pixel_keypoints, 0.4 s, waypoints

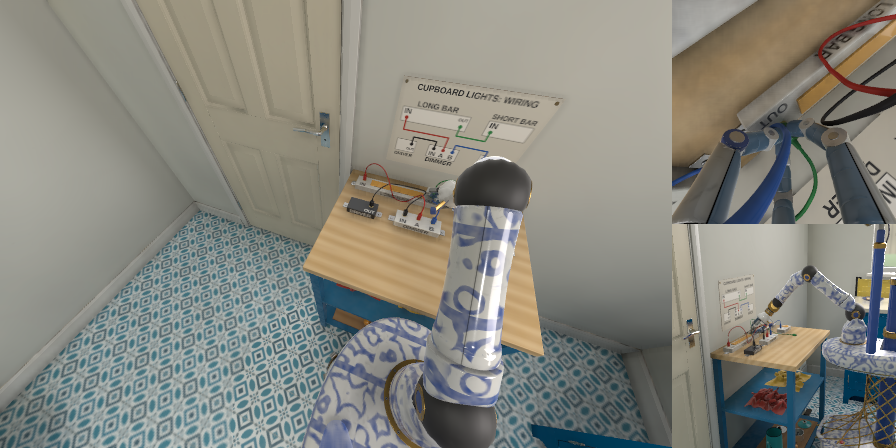R 373 -109 853, -13 -8 99, -14 -98 -10, 3, tips 0 -4 142, 11 5 145, -12 5 145. Base. Camera 661, 0 -60 -80

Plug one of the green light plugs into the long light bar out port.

R615456512596465511595451510t500511494i476488484m523488485 B500500500
